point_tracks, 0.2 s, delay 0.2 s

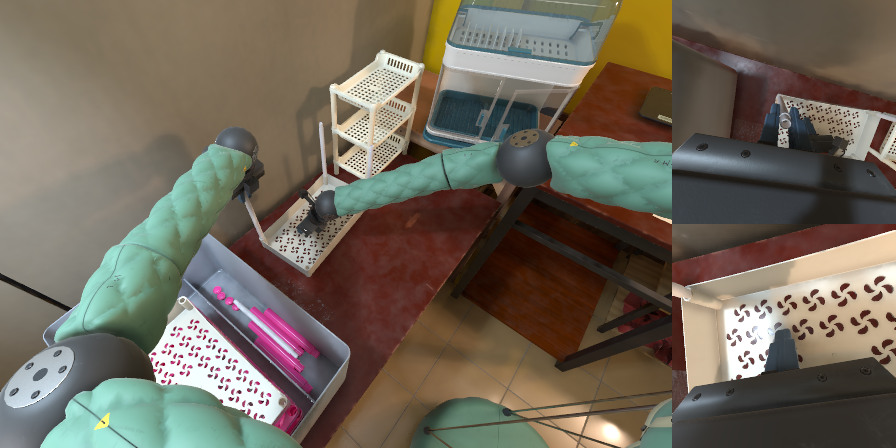R -119 21 1075, -49 36 79, 51 -62 60, 0. L -251 -77 852, -18 42 89, 62 -65 43, 13. Base. Camera 904, -3 -58 -82
0: (315.7, 215.7, 0.980)
1: (299.0, 230.8, 1.069)
2: (302.3, 227.1, 1.081)
10: (239.9, 170.1, 0.746)
11: (248.2, 191.3, 0.860)
12: (239.2, 198.7, 0.845)
base: (0.000, 0.000, 0.000)

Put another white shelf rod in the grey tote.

0: (316.3, 218.6, 0.991)
1: (300.0, 233.4, 1.081)
2: (303.3, 229.7, 1.093)
10: (233.2, 154.1, 0.705)
11: (241.7, 180.9, 0.816)
12: (235.9, 185.4, 0.807)
